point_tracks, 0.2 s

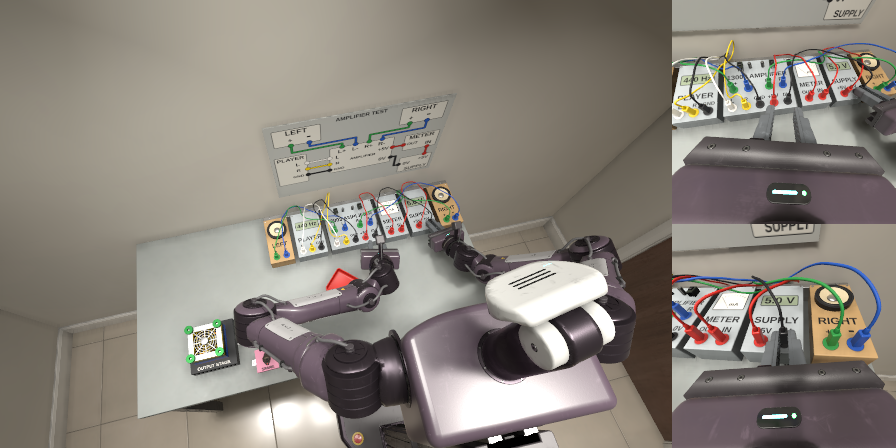R 338 -2 1352, -32 -53 78, 93 -32 17, 11. L 128 65 1206, -1 -39 92, 100 0 1, 27. Base. Camera 2067, 0 -45 -89
0: (448.9, 241.5, 1.258)
1: (426.2, 223.8, 1.350)
2: (433.9, 221.1, 1.355)
10: (379.5, 262.0, 1.096)
11: (382.6, 243.5, 1.206)
12: (367.9, 243.5, 1.206)
base: (0.000, 0.000, 0.000)

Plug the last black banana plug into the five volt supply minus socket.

0: (448.9, 241.1, 1.257)
1: (427.5, 223.0, 1.350)
2: (432.5, 221.2, 1.353)
10: (379.4, 262.2, 1.095)
11: (382.5, 243.6, 1.205)
12: (367.8, 243.7, 1.205)
